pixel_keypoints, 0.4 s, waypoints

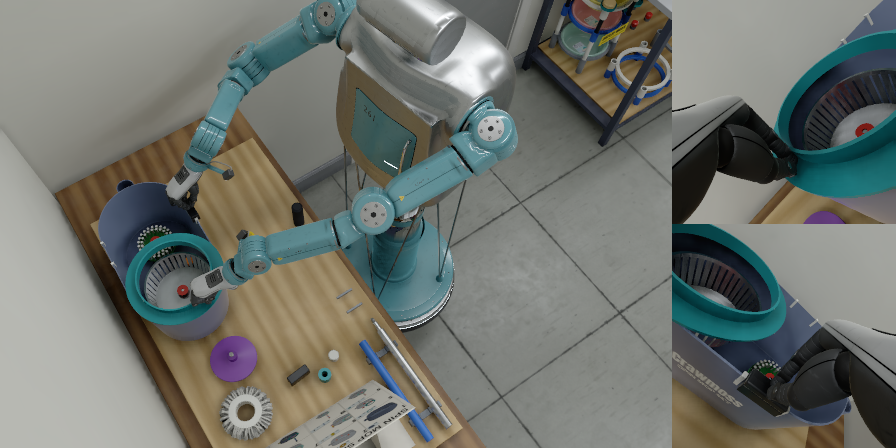R -383 -50 1772, 1 48 88, -84 47 -25, 0, tips 15 40 125, 17 52 125, 6 44 74. L -317 183 1660, -19 52 83, 91 -23 35, 0, tips 10 -43 124, 17 -51 126, 6 -44 74. Base. Camera 1775, -2 -46 -89

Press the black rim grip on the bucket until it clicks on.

R344439510358471510349479509t502516494i502484494m500500495 L372578502374610502366613502t505491497i501509497m500500498 B500500500
